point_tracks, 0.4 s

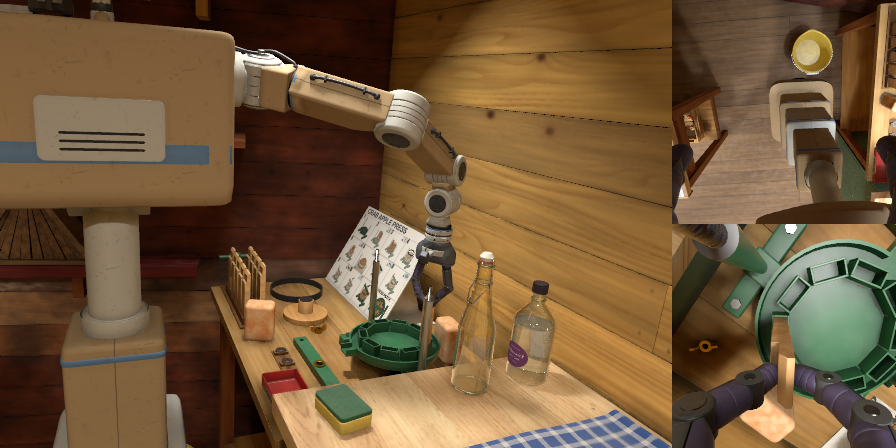R 217 176 1246, -9 96 27, -84 -21 50, 5, tips 0 -10 146, 0 11 147. L -656 -388 1248, -6 97 25, 94 -3 34, 126, tips 0 75 146, 0 -74 147. Base. Camera 1476, 6 -97 -25
0: (435.1, 249.8, 1.214)
1: (433.1, 300.1, 1.240)
2: (423.2, 297.1, 1.252)
3: (0.000, -0.010, 0.146)
4: (0.000, 0.011, 0.147)
10: (50.0, 1.4, 1.217)
11: (88.1, 58.9, 1.272)
12: (18.0, 54.1, 1.223)
13: (0.000, 0.075, 0.146)
14: (0.000, -0.074, 0.147)
base: (0.000, 0.000, 0.000)

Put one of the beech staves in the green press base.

0: (435.1, 249.8, 1.214)
1: (437.0, 301.3, 1.235)
2: (419.4, 295.9, 1.257)
3: (0.000, -0.021, 0.146)
4: (0.000, 0.021, 0.146)
10: (50.0, 1.5, 1.217)
11: (88.2, 58.9, 1.272)
12: (18.1, 54.2, 1.223)
